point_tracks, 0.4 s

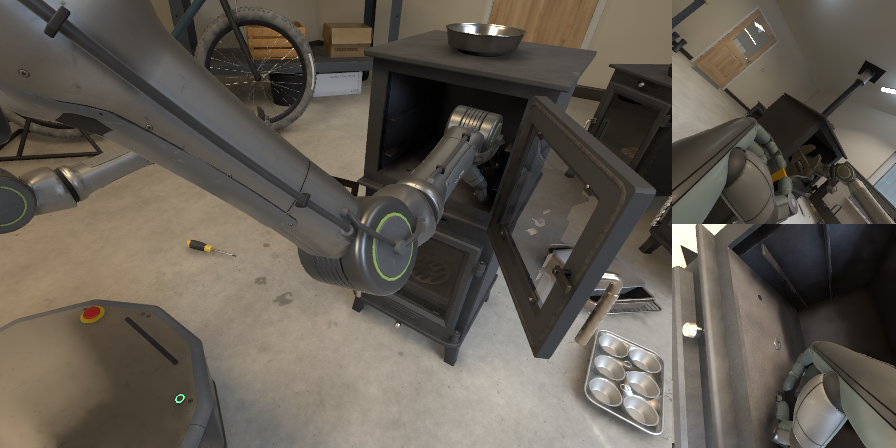R 321 -72 811, 50 67 55, 2 -64 77, 8, tips 21 37 128, 21 75 130, 8 52 88, -12 48 78, -26 47 71. L -159 -193 800, 81 37 -46, -58 60 -55, 4, tips 20 -39 129, 22 -68 130, 8 -53 74, -12 -52 66, -26 -50 60. Camera 921, 3 -81 -59
0: (462.2, 148.6, 0.746)
1: (480.8, 194.4, 0.800)
2: (477.2, 187.0, 0.822)
3: (0.021, 0.037, 0.128)
4: (0.021, 0.075, 0.130)
5: (0.008, 0.052, 0.088)
6: (-0.012, 0.048, 0.078)
7: (-0.026, 0.047, 0.071)
10: (225.9, 122.0, 0.855)
11: (258.8, 137.8, 0.793)
12: (266.4, 132.7, 0.806)
13: (0.020, -0.039, 0.129)
14: (0.022, -0.068, 0.130)
15: (0.008, -0.053, 0.074)
16: (-0.012, -0.052, 0.066)
17: (-0.026, -0.050, 0.060)

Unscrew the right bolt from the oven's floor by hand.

0: (459.7, 144.8, 0.759)
1: (478.4, 194.2, 0.799)
2: (479.2, 187.0, 0.820)
4: (0.021, 0.074, 0.130)
5: (0.007, 0.052, 0.088)
7: (-0.025, 0.047, 0.071)
10: (225.9, 122.0, 0.854)
11: (259.4, 137.3, 0.794)
12: (265.8, 133.1, 0.805)
13: (0.024, -0.063, 0.116)
14: (0.028, -0.044, 0.112)
15: (0.008, -0.053, 0.075)
17: (-0.025, -0.049, 0.061)
